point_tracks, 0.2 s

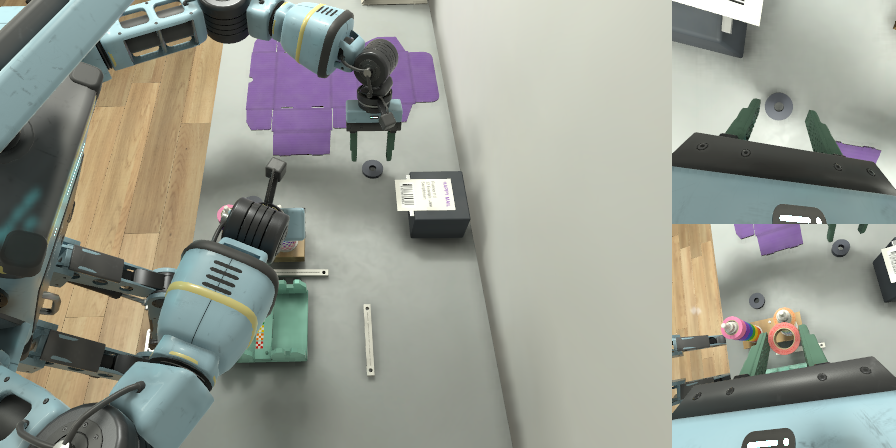R -102 -7 832, 0 -7 100, 100 -2 0, 41. L 77 -151 1055, 1 73 69, -100 2 0, 64. Base. Camera 882, -1 -52 -85
0: (264.9, 224.5, 0.712)
1: (257.4, 219.4, 0.832)
2: (293.0, 218.7, 0.832)
10: (372.9, 104.0, 0.972)
11: (351.2, 153.7, 1.055)
12: (389.8, 153.1, 1.055)
base: (0.000, 0.000, 0.000)

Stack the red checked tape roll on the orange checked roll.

0: (264.8, 224.5, 0.712)
1: (259.0, 219.3, 0.832)
2: (291.2, 218.7, 0.831)
10: (374.3, 104.3, 0.974)
11: (352.8, 153.7, 1.057)
12: (391.4, 152.9, 1.057)
